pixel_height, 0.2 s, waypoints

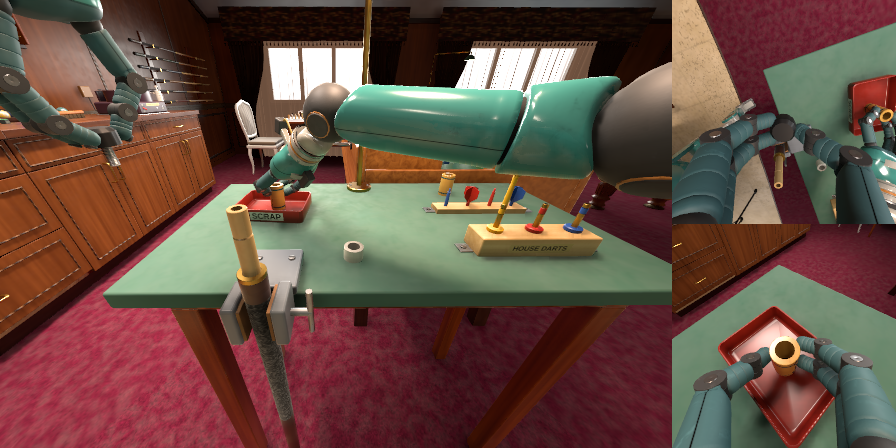R -128 175 460, -52 66 55, 73 0 68, 24, tips 0 -21 145, 12 21 146, -12 21 146. L -242 29 245, 1 100 1, 35 -1 94, 18, tips 0 18 144, 12 -17 145, -12 -16 145. Base. Head -8 30. Camera 230, 0 49 87, 100 0 0

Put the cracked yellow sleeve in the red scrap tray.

R276190051500500500485t500514495i500489497m500489496 L097128202500500501485t500470484i500525488m500520492 B500500500
